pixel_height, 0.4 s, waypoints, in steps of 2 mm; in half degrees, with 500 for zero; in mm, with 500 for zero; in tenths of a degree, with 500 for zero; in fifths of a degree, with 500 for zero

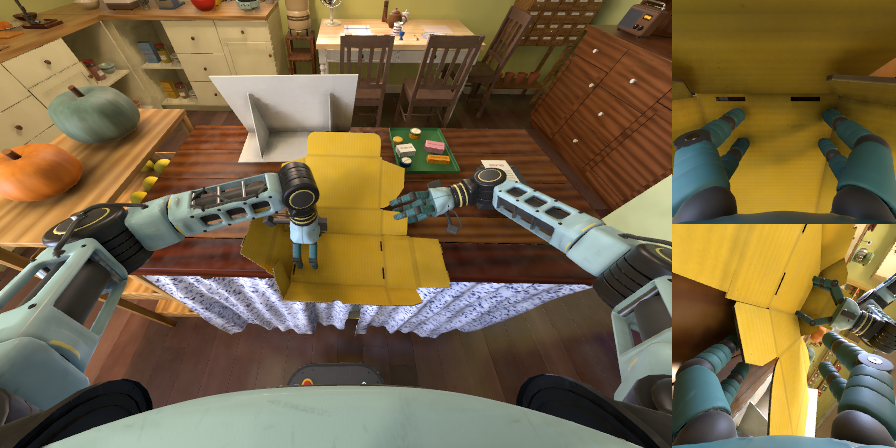R 166 466 378, -92 37 -8, -31 -85 -43, 80, tips 19 -48 131, 19 48 131, -19 48 131, -19 -48 131. L -68 509 297, 0 100 0, 6 0 100, 80, tips 19 48 131, 19 -49 131, -19 -48 131, -19 48 131. Base. Head -1 54. Camera 1425, 0 81 59, 100 0 0

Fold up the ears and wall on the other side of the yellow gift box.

R397211491492511501501t499500501i500500500m500500500r500500500 L309250452499500500499t501499500i500500500m500497500r500499500 B500500500 E501500
